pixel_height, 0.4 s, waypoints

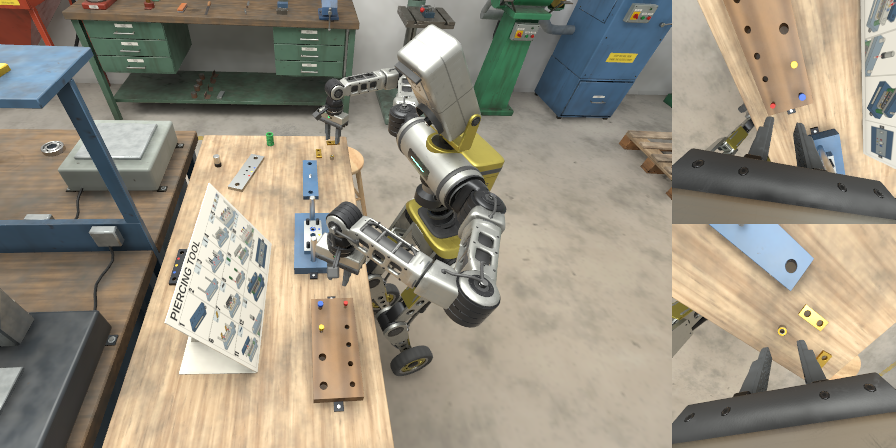R 31 821 1251, 1 100 0, -81 1 59, 36. L 47 745 518, 0 100 -1, -90 0 44, 29. Base. Camera 921, 4 73 69, 100 -5 0

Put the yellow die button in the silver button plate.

R331146059501501501500 L337276176 B500500500
